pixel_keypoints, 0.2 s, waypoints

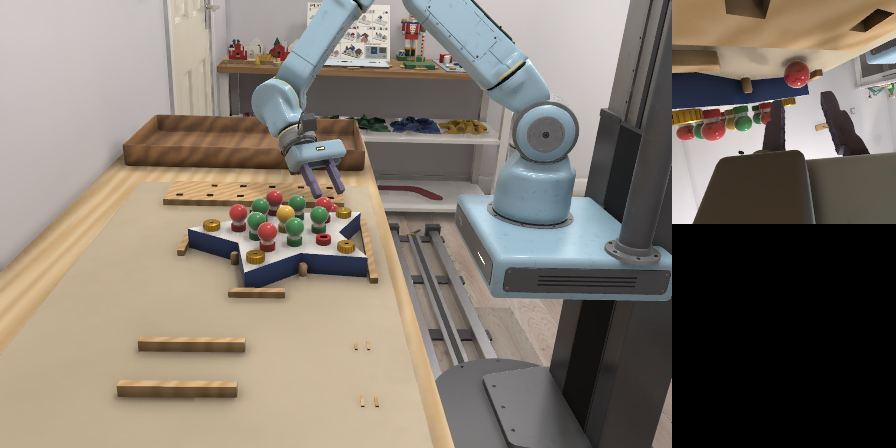R -30 -58 1068, 39 87 -31, 84 -19 51, 36. Base. Camera 1181, 3 -92 -38

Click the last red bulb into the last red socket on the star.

R458369501 B500500500
